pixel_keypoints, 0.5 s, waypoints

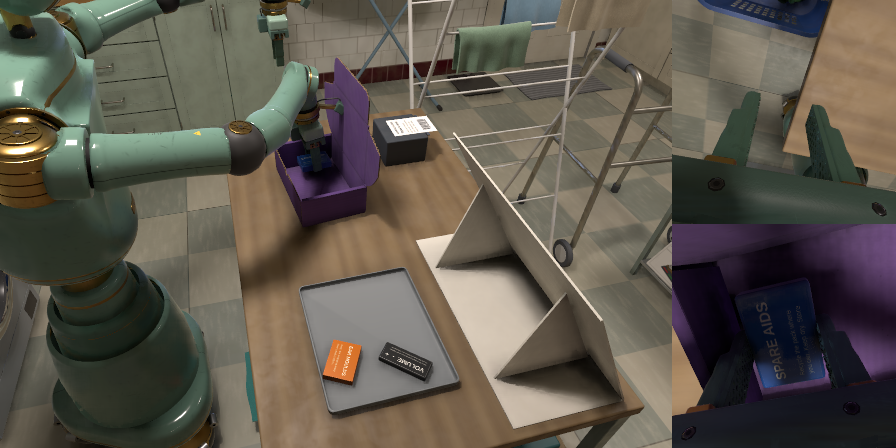R -55 -159 1180, 11 71 70, 34 63 -69, 49. L -155 -449 1293, 0 73 68, 26 66 -71, 38. Base. Camera 726, 0 -74 -68

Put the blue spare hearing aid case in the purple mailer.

R470355514475406510482425516 L438183500 B500500500
